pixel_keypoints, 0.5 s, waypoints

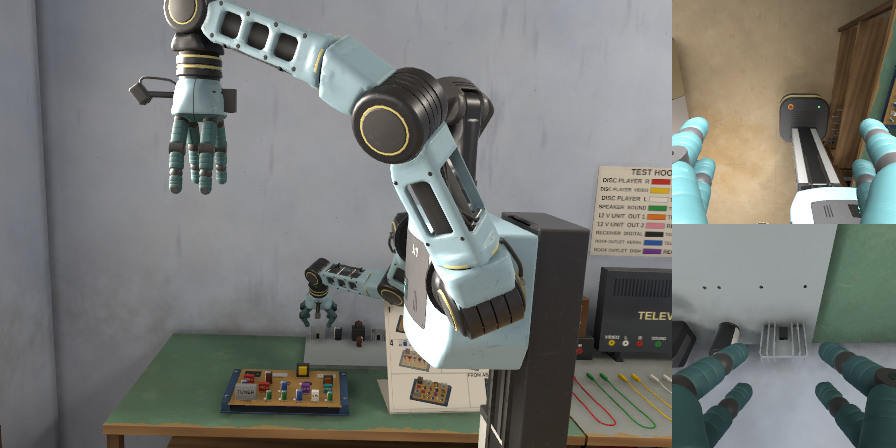R -59 312 1814, -4 76 65, -100 -3 -2, 53, tips 18 -35 131, 19 34 131, -19 34 131, -19 -35 131. L -187 -62 766, -3 99 17, -4 -17 98, 112, tips 19 66 131, 19 -66 131, -19 -66 131, -19 66 131. Base. Camera 702, 3 -99 -17

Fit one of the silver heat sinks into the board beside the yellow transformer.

R482605523493642522469641522t500500500i500500500m500500500r500500500 L364299505373425504355438505 B500500500
